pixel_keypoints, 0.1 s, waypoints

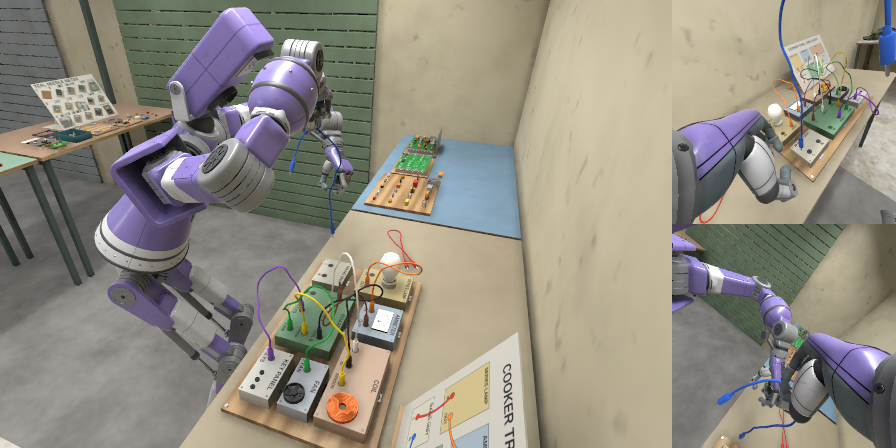R -52 -232 944, 2 79 62, 22 -60 76, 0, tips 18 40 107, 19 52 108, 7 46 63, -10 43 56. L -19 -89 1130, -29 92 26, -67 -38 64, 14, tips 17 -27 106, 17 -67 108, 6 -44 74, -10 -40 66. Base. Camera 694, 1 -86 -50

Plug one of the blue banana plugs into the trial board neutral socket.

R466277495469353495471348495t501507495i502493496m500500500r500500500 L504413485489470486496476485t500500500i500500500r500500499
